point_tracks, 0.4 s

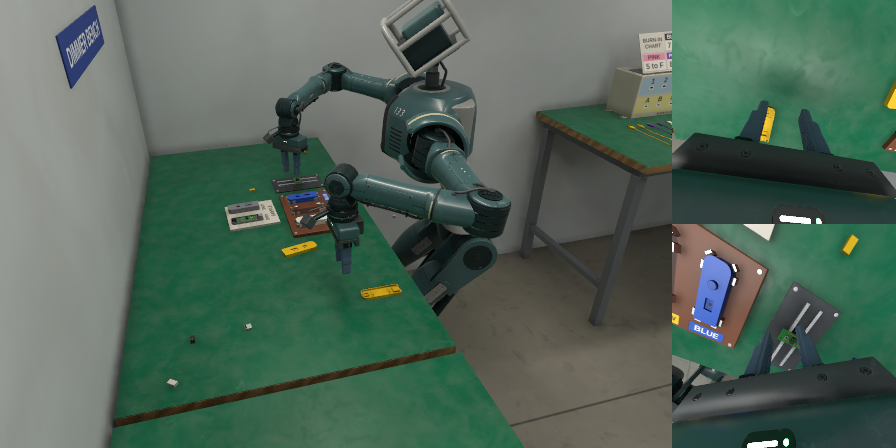R -148 -182 1691, 2 86 50, -85 -25 47, 33. L 17 89 1181, 2 87 50, -25 -48 84, 44. Base. Camera 1560, -2 -86 -50
0: (288.4, 134.3, 1.631)
1: (297.1, 170.1, 1.679)
2: (284.3, 166.9, 1.703)
10: (341.5, 216.2, 1.121)
11: (338.7, 253.9, 1.207)
12: (345.8, 268.7, 1.154)
base: (0.000, 0.000, 0.000)

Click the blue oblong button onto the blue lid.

0: (284.1, 123.9, 1.720)
1: (290.6, 158.9, 1.763)
2: (282.5, 154.3, 1.800)
10: (341.5, 216.1, 1.121)
11: (338.7, 253.9, 1.207)
12: (345.8, 268.6, 1.154)
